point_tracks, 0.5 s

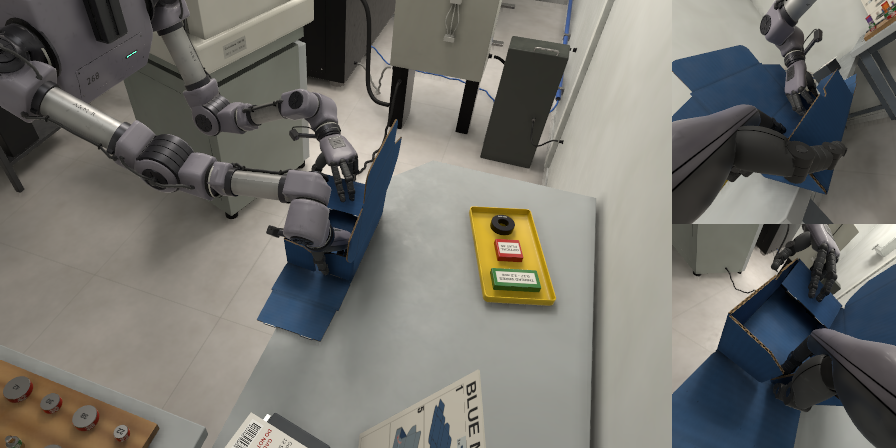R -19 97 1131, 3 81 58, 41 -54 73, 13, tips 16 41 123, 21 53 125, 5 85 126, -14 81 122, -32 66 111. L 8 -81 1276, 17 93 31, -31 -25 92, 75, tips 80 -16 105, 26 -103 125, 5 -110 125, -11 -38 58, -27 -36 55. Base. Camera 1695, 1 -70 -71
0: (323.9, 223.0, 1.061)
1: (323.1, 271.7, 1.119)
2: (329.4, 262.6, 1.143)
3: (0.016, 0.041, 0.123)
4: (0.021, 0.053, 0.125)
5: (0.005, 0.085, 0.126)
6: (-0.014, 0.081, 0.122)
7: (-0.032, 0.066, 0.111)
10: (330.1, 143.0, 1.238)
11: (332.5, 186.9, 1.319)
12: (344.5, 194.3, 1.232)
13: (0.080, -0.016, 0.105)
14: (0.026, -0.103, 0.125)
15: (0.005, -0.110, 0.125)
16: (-0.011, -0.038, 0.058)
17: (-0.027, -0.036, 0.055)
base: (0.000, 0.000, 0.000)

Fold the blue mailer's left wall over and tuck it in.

0: (322.6, 225.2, 1.072)
1: (321.9, 271.9, 1.133)
2: (325.7, 266.4, 1.149)
3: (0.020, 0.063, 0.112)
4: (0.020, 0.035, 0.117)
5: (0.005, 0.094, 0.129)
6: (-0.013, 0.081, 0.122)
10: (340.3, 140.1, 1.233)
11: (339.7, 181.6, 1.319)
12: (341.5, 192.7, 1.247)
13: (0.081, -0.016, 0.105)
14: (0.026, -0.106, 0.124)
15: (0.005, -0.096, 0.127)
16: (-0.011, -0.038, 0.059)
base: (0.000, 0.000, 0.001)
